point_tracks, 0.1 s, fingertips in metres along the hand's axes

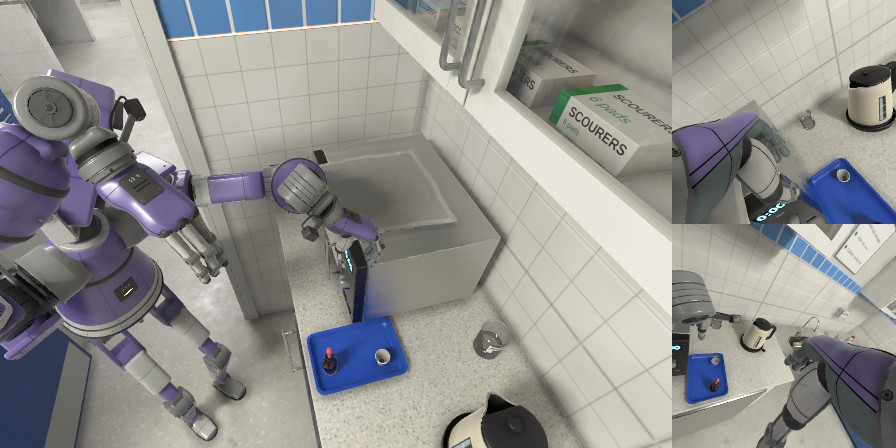R -216 33 518, 0 68 73, 86 37 -35, 96, tips 15 -12 123, 21 106 124, 4 106 125, -13 107 122. L 48 81 761, 1 75 66, -99 12 -12, 38, tips 15 -20 125, 21 -73 125, 4 -73 125, -12 -74 122. Camera 1857, 0 -68 -73
0: (157.3, 183.1, 0.430)
1: (160.3, 230.7, 0.538)
2: (217.0, 261.9, 0.498)
3 thumb: (0.015, -0.012, 0.123)
4 index: (0.021, 0.106, 0.124)
5 middle: (0.004, 0.106, 0.125)
6 ring: (-0.013, 0.107, 0.122)
10: (359.0, 218.2, 0.682)
11: (344.1, 262.3, 0.758)
12: (370.3, 258.7, 0.765)
13 thumb: (0.015, -0.020, 0.125)
14 index: (0.021, -0.073, 0.125)
15 middle: (0.004, -0.073, 0.125)
16 ring: (-0.012, -0.074, 0.122)

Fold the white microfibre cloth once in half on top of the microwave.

0: (157.2, 183.1, 0.430)
1: (160.3, 230.7, 0.538)
2: (216.9, 261.9, 0.498)
10: (346.6, 196.9, 0.696)
11: (335.5, 240.5, 0.778)
12: (361.2, 236.6, 0.782)
13 thumb: (0.015, -0.021, 0.124)
